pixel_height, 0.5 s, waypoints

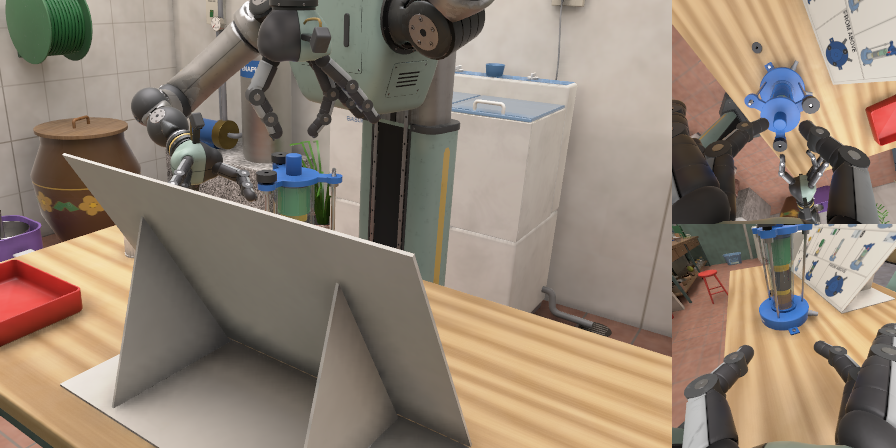R -179 344 1019, 57 35 -74, -79 0 -61, 70, tips 0 -45 145, 23 101 130, 0 43 147, -23 102 129. L -50 178 831, 1 100 0, -94 1 -35, 34, tips 0 27 144, 23 -102 129, 0 -25 146, -23 -101 131. Camera 438, 1 35 94, 100 -2 0

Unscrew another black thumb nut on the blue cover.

R224197095t500500500i500502499m500500500r500500500 L279129239500527501499t500500500i500500500m500501500r500498498
